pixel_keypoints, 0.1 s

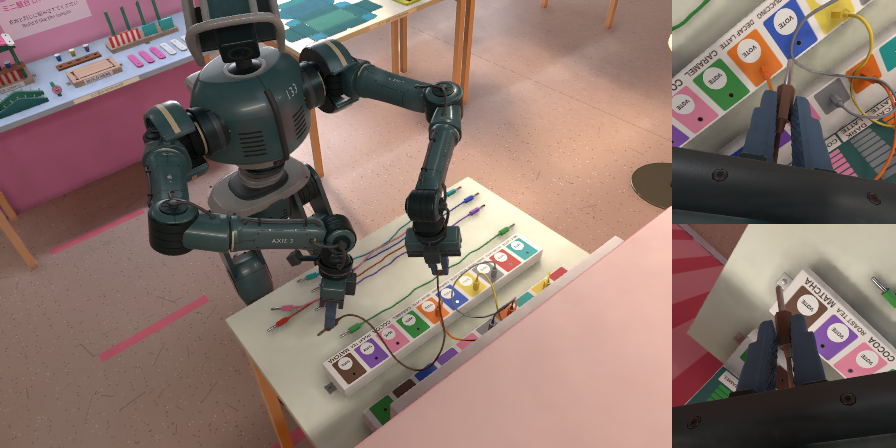R -12 199 1139, -8 86 50, 5 -50 86, 13. L 232 100 1211, 28 65 71, 94 -4 -34, 13. Base. Camera 1119, -9 -72 -68

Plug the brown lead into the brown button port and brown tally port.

R497572489499647495501638485 L586535469599596463590596459
